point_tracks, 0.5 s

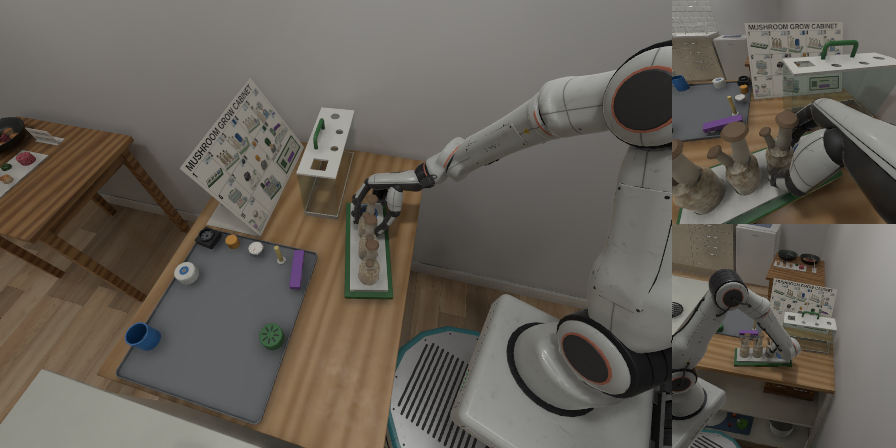R 92 -5 865, -34 83 45, -76 -52 39, 46, tips 21 28 177, 34 95 178, 9 96 178, -14 61 79, -31 60 72. Base. Camera 791, -4 -57 -82
0: (384.0, 184.2, 0.811)
1: (376.2, 227.2, 0.852)
2: (358.0, 215.3, 0.878)
3: (0.021, 0.028, 0.177)
4: (0.034, 0.095, 0.178)
5: (0.009, 0.096, 0.178)
6: (-0.014, 0.061, 0.079)
7: (-0.031, 0.060, 0.072)
base: (0.000, 0.000, 0.000)

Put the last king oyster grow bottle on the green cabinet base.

0: (383.9, 184.9, 0.811)
1: (376.9, 228.3, 0.851)
2: (357.1, 215.5, 0.879)
3: (0.021, 0.025, 0.177)
4: (0.034, 0.098, 0.178)
5: (0.009, 0.099, 0.178)
6: (-0.014, 0.062, 0.079)
7: (-0.030, 0.059, 0.072)
